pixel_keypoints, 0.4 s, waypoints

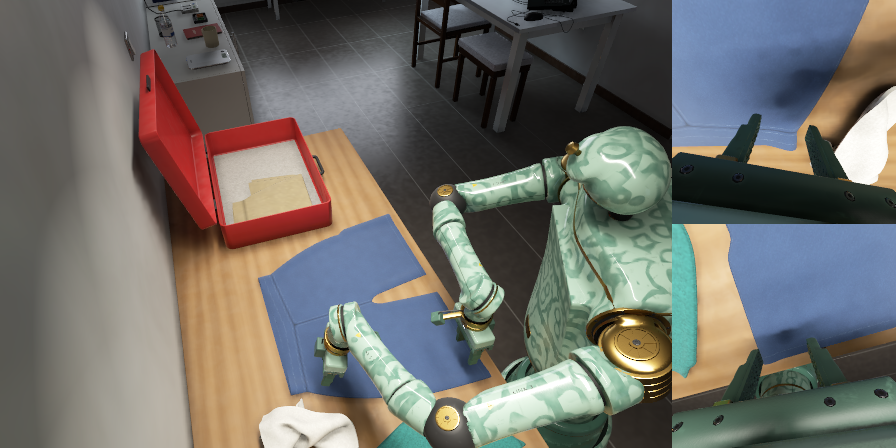R 315 300 1107, 5 72 70, -24 -67 70, 55. L -23 348 1104, -22 69 69, -1 71 -70, 55. Base. Camera 1080, -4 -72 -70

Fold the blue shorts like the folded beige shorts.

R640672519639733517625692517 L502688520490746519491703518 B500500500
